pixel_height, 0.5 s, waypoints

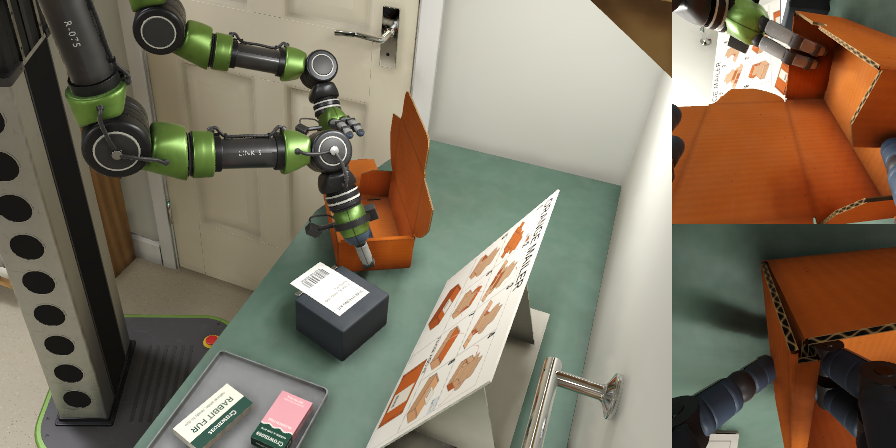R 80 871 998, 31 92 23, -18 -18 97, 4, tips 0 -12 143, 12 9 145, -12 9 145. L 50 795 1209, 33 14 -93, -2 99 14, 126, tips 0 75 145, 12 -74 147, -12 -74 146. Base. Camera 908, 1 62 78, 100 -2 0

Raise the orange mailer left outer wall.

R367254037500500500496t500509497i500491496m500486493 L349151114500491499500t500500500i500500500m500501500 B500500500
